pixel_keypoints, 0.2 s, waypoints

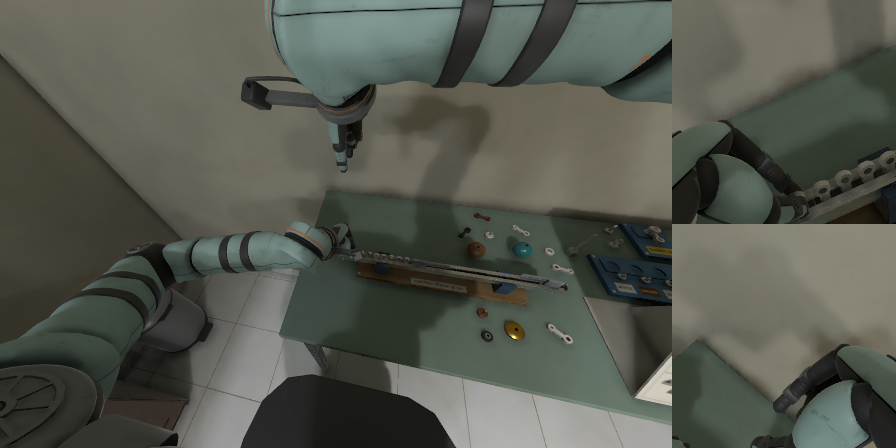R 17 -105 356, 4 63 78, 30 -75 59, 13, tips 13 21 105, 13 58 105, 5 36 62. L 40 64 547, 43 59 68, -7 78 -63, 0, tips 12 -34 105, 14 -45 106, 6 -38 53. Base. Head 11 41. Camera 539, -3 -63 -78

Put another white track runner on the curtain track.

R530299619525420593529405581t500500500i500499500m500500500 L494487474t500500499i500500500m500500500 B500500500 E500500
